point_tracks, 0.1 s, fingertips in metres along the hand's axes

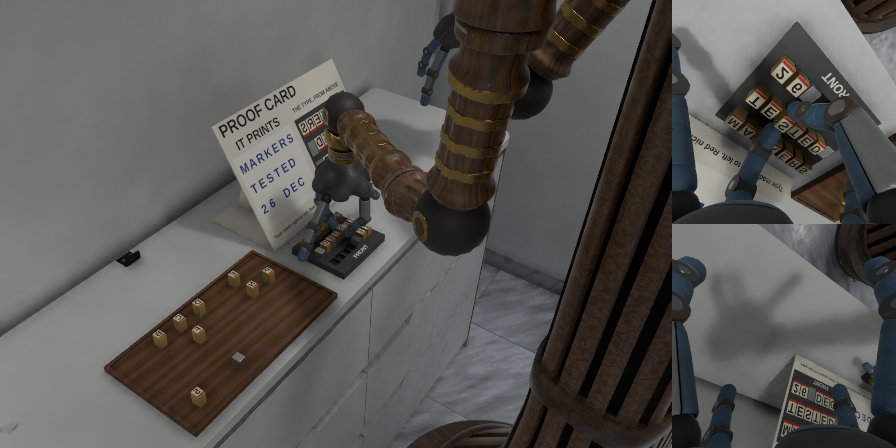R 291 -339 1566, -1 78 62, -74 41 -53, 195, tips 0 -110 179, 109 0 179, 0 109 179, -109 0 179. L 13 6 1422, -1 78 62, 81 37 -46, 17, tips 0 18 179, 135 0 167, 0 -18 178, -137 0 165. Camera 1826, 1 -78 -62
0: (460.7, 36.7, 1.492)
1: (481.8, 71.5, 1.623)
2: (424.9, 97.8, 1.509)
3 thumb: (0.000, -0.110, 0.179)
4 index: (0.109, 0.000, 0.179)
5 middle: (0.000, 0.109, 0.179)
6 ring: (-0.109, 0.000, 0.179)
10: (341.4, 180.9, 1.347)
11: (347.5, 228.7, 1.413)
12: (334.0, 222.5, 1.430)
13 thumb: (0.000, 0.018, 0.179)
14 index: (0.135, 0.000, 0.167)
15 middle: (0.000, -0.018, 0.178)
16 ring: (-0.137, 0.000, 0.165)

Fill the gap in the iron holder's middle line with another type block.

0: (460.6, 36.7, 1.492)
1: (481.8, 71.4, 1.623)
2: (424.9, 97.8, 1.509)
10: (341.4, 181.0, 1.347)
11: (344.7, 227.5, 1.417)
12: (336.7, 223.8, 1.427)
13 thumb: (0.000, 0.017, 0.177)
14 index: (0.141, 0.000, 0.162)
15 middle: (0.000, -0.016, 0.177)
